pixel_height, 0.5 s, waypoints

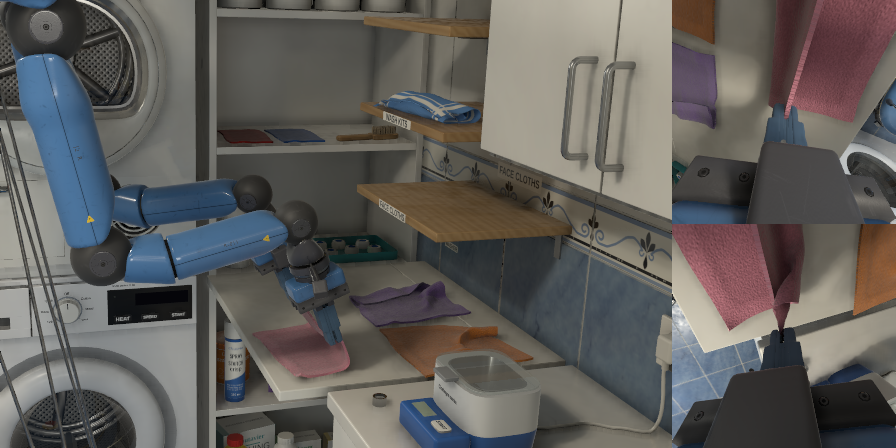R 15 594 1515, 31 94 12, 88 -33 34, 3. L -64 591 1726, 36 92 13, -86 39 -34, 3. Base. Camera 677, 1 25 97, 100 -3 0

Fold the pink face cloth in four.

R311350059510498476502 L273306061512497469497 B500500500
